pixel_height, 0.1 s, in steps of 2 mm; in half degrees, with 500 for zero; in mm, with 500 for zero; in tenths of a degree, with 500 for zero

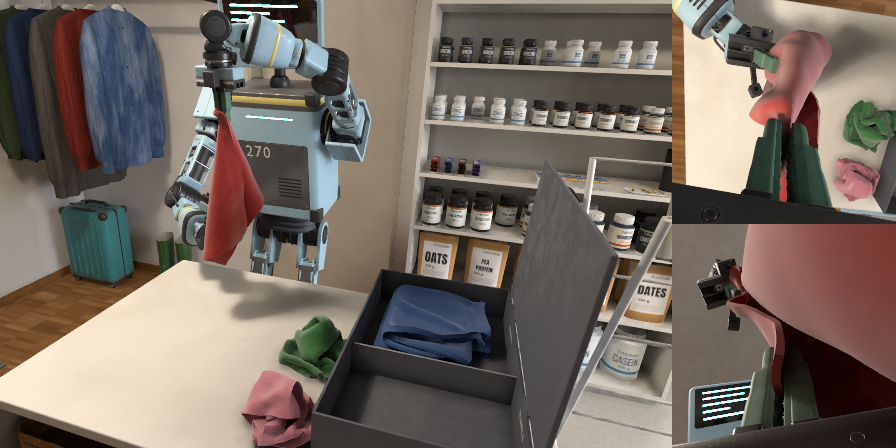R -280 314 1167, 34 -92 -19, 86 39 -34, 3. L -277 140 1130, 3 100 9, 92 1 -39, 6. Base. Camera 1467, 1 35 94, 100 -4 0

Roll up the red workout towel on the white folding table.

R228179576500500500497 L223116663500500500498 B500500500
